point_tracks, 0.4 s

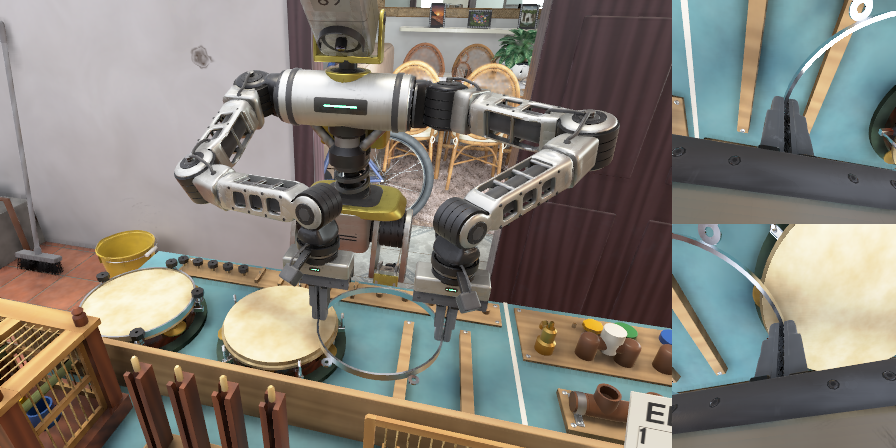R -28 155 745, 0 88 48, -97 -12 21, 3. L 179 181 700, 0 88 48, -97 -11 21, 3. Base. Camera 1398, 0 -88 -48
0: (317.7, 253.5, 0.688)
1: (325.4, 311.2, 0.743)
2: (312.9, 309.1, 0.748)
10: (451.6, 272.4, 0.642)
11: (434.8, 329.9, 0.702)
12: (449.0, 332.3, 0.697)
base: (0.000, 0.000, 0.000)

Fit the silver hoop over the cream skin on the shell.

0: (263.6, 245.1, 0.711)
1: (273.9, 301.3, 0.767)
2: (263.8, 299.6, 0.771)
10: (389.4, 262.8, 0.665)
11: (379.2, 319.4, 0.725)
12: (390.7, 321.3, 0.721)
